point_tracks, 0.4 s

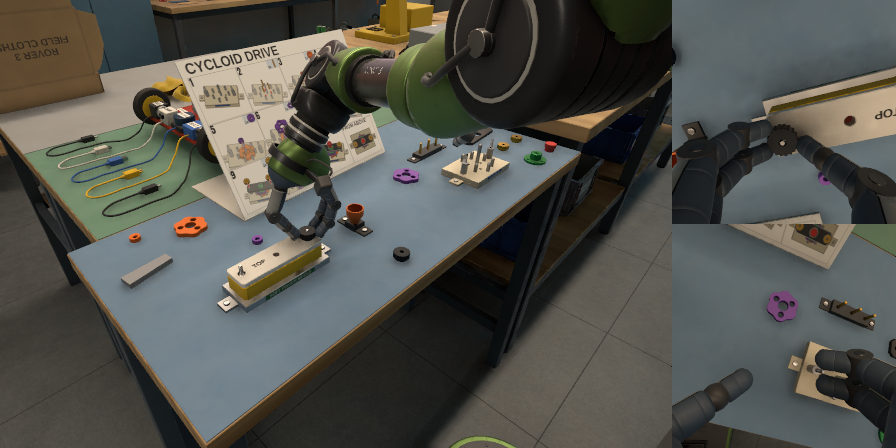R 235 -172 813, -29 52 80, 36 -71 60, 49, tips 0 -34 131, 12 33 132, -12 33 132. L -48 6 676, 4 81 58, -91 27 -31, 20, tips 0 20 144, 12 -19 147, -12 -16 147. Base. Camera 449, 0 -83 -56
0: (494.9, 83.7, 0.718)
1: (454.2, 143.9, 0.793)
2: (461.0, 122.7, 0.834)
3: (0.000, -0.034, 0.131)
4: (0.012, 0.033, 0.132)
5: (-0.012, 0.033, 0.132)
10: (297.8, 159.1, 0.606)
11: (292.9, 230.6, 0.670)
12: (316.5, 223.6, 0.682)
13: (0.000, 0.020, 0.144)
14: (0.012, -0.019, 0.147)
15: (-0.012, -0.016, 0.147)
base: (0.000, 0.000, 0.000)

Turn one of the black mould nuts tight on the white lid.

0: (495.3, 83.6, 0.717)
1: (454.5, 143.9, 0.792)
2: (461.3, 122.6, 0.834)
3: (0.000, -0.033, 0.130)
10: (298.5, 159.6, 0.605)
11: (287.4, 233.0, 0.665)
12: (323.1, 222.7, 0.683)
13: (0.000, 0.031, 0.145)
14: (0.012, -0.027, 0.147)
15: (-0.012, -0.029, 0.146)
